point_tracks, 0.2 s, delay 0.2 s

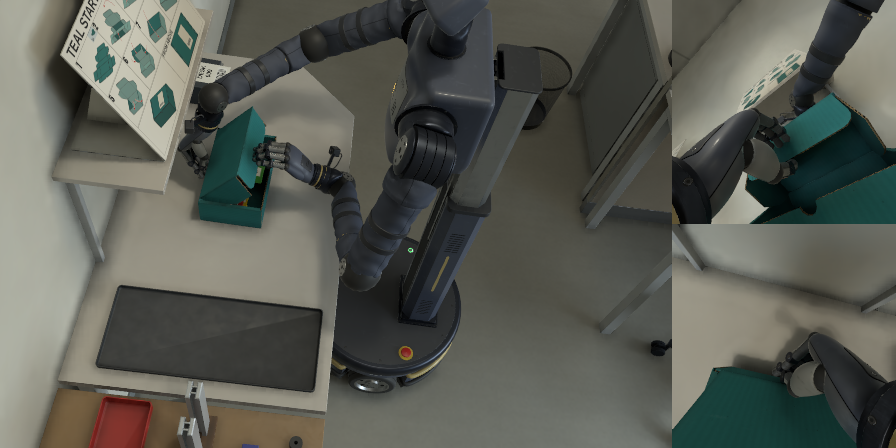R -350 -134 1795, 23 83 50, -90 -1 44, 0, tips 14 52 118, 24 48 125, 4 49 125, -13 51 122, -27 52 109. L -191 -169 1740, -98 0 19, 16 56 81, 28, tips 15 -24 125, 21 -68 125, 4 -66 124, -13 -70 121, -28 -72 109. Base. Camera 1531, 10 -54 -83
0: (185.2, 130.0, 1.735)
1: (204.1, 171.3, 1.791)
2: (197.8, 171.5, 1.799)
3: (0.014, 0.052, 0.118)
4: (0.024, 0.048, 0.125)
5: (0.004, 0.049, 0.125)
6: (-0.013, 0.051, 0.122)
7: (-0.027, 0.052, 0.109)
10: (305.6, 154.9, 1.718)
11: (261.7, 162.0, 1.760)
12: (257.0, 149.8, 1.721)
13: (0.015, -0.024, 0.125)
14: (0.021, -0.068, 0.125)
15: (0.004, -0.066, 0.124)
16: (-0.013, -0.070, 0.121)
17: (-0.028, -0.072, 0.109)
base: (0.000, 0.000, 0.000)

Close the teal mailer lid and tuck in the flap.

0: (185.4, 130.3, 1.736)
1: (204.3, 171.7, 1.791)
2: (198.0, 171.9, 1.800)
3: (0.013, 0.043, 0.122)
4: (0.024, 0.050, 0.126)
5: (0.004, 0.050, 0.125)
6: (-0.012, 0.050, 0.122)
7: (-0.027, 0.053, 0.109)
10: (305.1, 151.4, 1.707)
11: (268.4, 167.2, 1.775)
12: (256.7, 151.8, 1.727)
13: (0.015, -0.019, 0.125)
14: (0.021, -0.076, 0.125)
15: (0.004, -0.078, 0.125)
16: (-0.013, -0.076, 0.121)
17: (-0.027, -0.078, 0.109)
